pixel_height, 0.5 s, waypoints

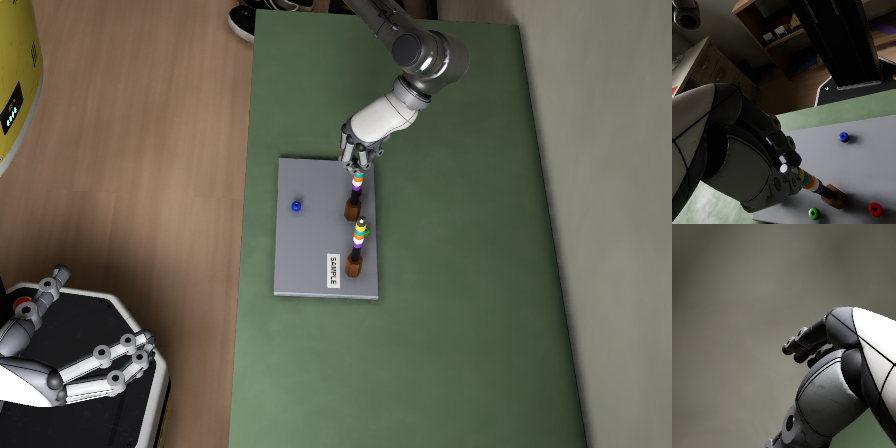R -165 886 533, 63 -7 77, 77 4 -63, 104, tips 9 -10 133, 25 112 135, 7 113 135, -11 113 131. L 154 1280 1079, 1 100 -1, 86 0 50, 3, tips 17 -40 134, 26 -60 135, 6 -59 134, -11 -46 60. Base. Camera 1444, 7 80 59, 100 -9 0

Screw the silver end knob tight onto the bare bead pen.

R097306558500500500500 L361159165502536501499t500501500i500499500m500500499r500500500 B500500500
